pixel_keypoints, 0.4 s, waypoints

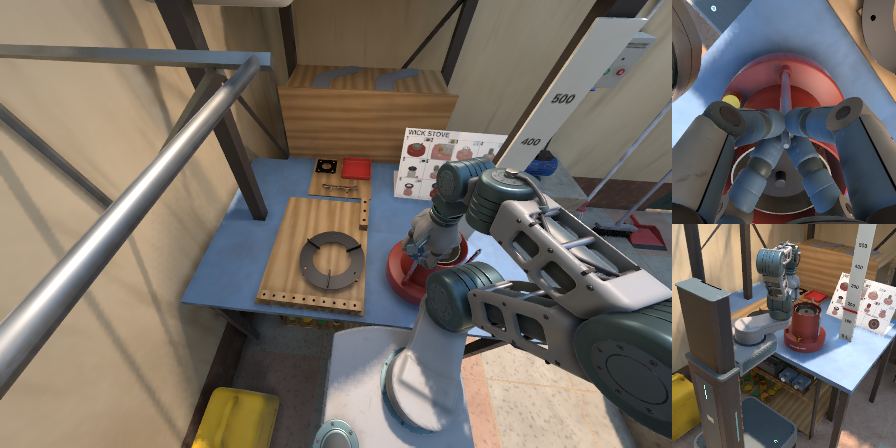R 224 82 607, 0 61 79, 6 -79 61, 6, tips 0 -11 158, 14 0 157, 0 14 158, -12 0 157. Base. Head 7 53. Camera 793, 0 -61 -79

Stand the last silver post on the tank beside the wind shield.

R595515541581557539581548530t500510495i484501491m502483491r512501494 B500500500
